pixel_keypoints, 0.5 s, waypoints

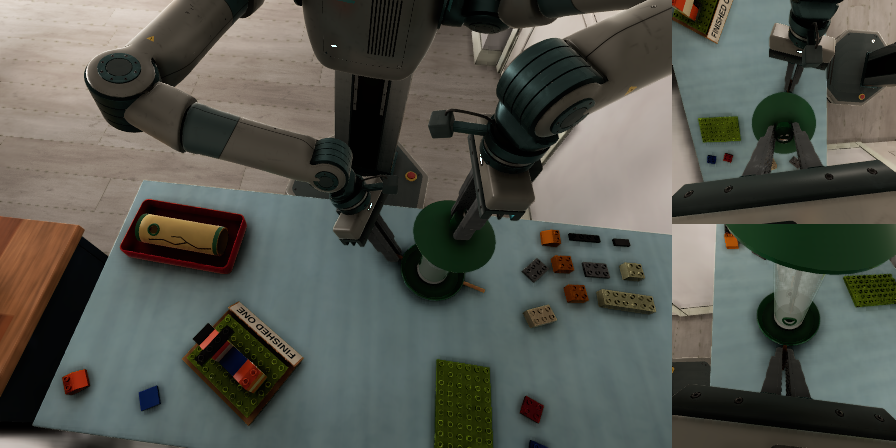R 118 60 771, 50 60 62, -41 80 -44, 7. L 197 -4 581, -2 48 88, 5 -88 48, 32. Camera 725, 1 -48 -87

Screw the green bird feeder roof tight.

R530489501557536499554548503 L652427501626488487621502515
